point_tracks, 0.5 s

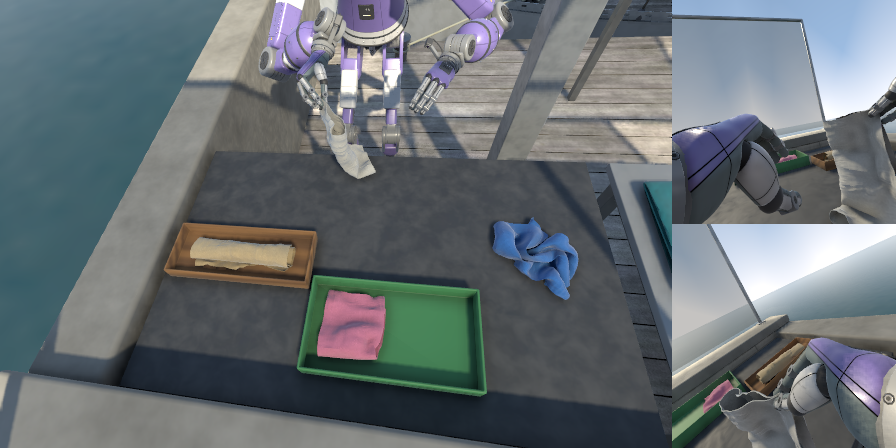R -39 -323 939, 37 93 1, -92 37 -15, 0, tips 14 40 125, 20 50 125, 5 51 126, -13 47 122. L 216 -327 975, -53 77 36, 18 -31 93, 49, tips 15 -15 124, 21 -79 126, 4 -79 125, -13 -79 122. Base. Camera 1647, -11 -52 -85
0: (303.6, 59.2, 0.937)
1: (323.8, 100.3, 0.940)
2: (316.8, 102.6, 0.937)
3: (0.014, 0.040, 0.125)
4: (0.020, 0.050, 0.125)
5: (0.005, 0.051, 0.126)
6: (-0.013, 0.047, 0.122)
10: (441.2, 64.0, 0.932)
11: (413.0, 104.3, 1.007)
12: (413.7, 104.3, 0.943)
13: (0.015, -0.015, 0.124)
14: (0.021, -0.079, 0.126)
15: (0.004, -0.079, 0.125)
16: (-0.013, -0.079, 0.122)
base: (0.000, 0.000, 0.000)

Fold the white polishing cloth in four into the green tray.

0: (297.9, 49.1, 0.905)
1: (320.1, 92.1, 0.917)
2: (313.7, 93.8, 0.908)
3: (0.019, 0.071, 0.110)
4: (0.019, 0.032, 0.117)
5: (0.005, 0.042, 0.121)
6: (-0.013, 0.048, 0.122)
10: (442.0, 59.9, 0.913)
11: (411.6, 99.8, 0.990)
12: (412.1, 100.3, 0.927)
14: (0.021, -0.078, 0.126)
